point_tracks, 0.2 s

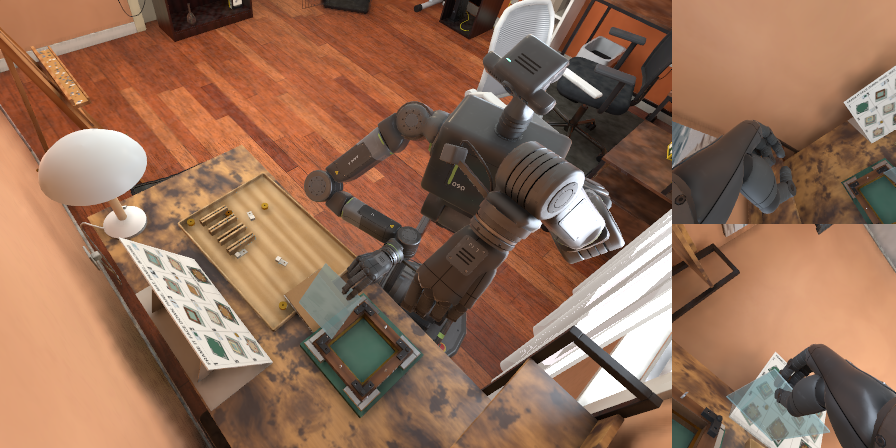R 36 182 1058, -72 68 13, -29 -13 -95, 0, tips 14 40 124, 22 54 125, 3 51 125, -10 43 56, -22 42 51. L 129 107 587, -8 59 81, 75 -50 44, 6, tips 17 -32 106, 18 -62 108, 6 -43 74, -10 -41 66, -22 -39 59. Base. Camera 1145, 8 -59 -81
0: (383.0, 262.1, 1.043)
1: (349.8, 292.7, 1.067)
2: (347.9, 293.0, 1.048)
3: (0.014, 0.040, 0.124)
4: (0.022, 0.054, 0.125)
5: (0.003, 0.051, 0.125)
6: (-0.010, 0.043, 0.056)
7: (-0.022, 0.042, 0.051)
10: (450.6, 252.9, 0.490)
11: (430.5, 291.8, 0.592)
12: (418.9, 302.1, 0.581)
13: (0.017, -0.032, 0.106)
14: (0.018, -0.062, 0.108)
15: (0.006, -0.043, 0.074)
16: (-0.010, -0.041, 0.066)
17: (-0.022, -0.039, 0.059)
base: (0.000, 0.000, 0.000)

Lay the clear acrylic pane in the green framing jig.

0: (397.0, 273.8, 1.026)
1: (363.0, 304.6, 1.051)
2: (361.3, 305.1, 1.031)
3: (0.015, 0.060, 0.115)
4: (0.021, 0.042, 0.120)
5: (0.005, 0.039, 0.118)
6: (-0.011, 0.043, 0.056)
10: (450.5, 252.8, 0.490)
11: (430.4, 291.8, 0.592)
12: (418.9, 302.0, 0.581)
13: (0.017, -0.032, 0.107)
14: (0.017, -0.062, 0.108)
17: (-0.021, -0.039, 0.059)
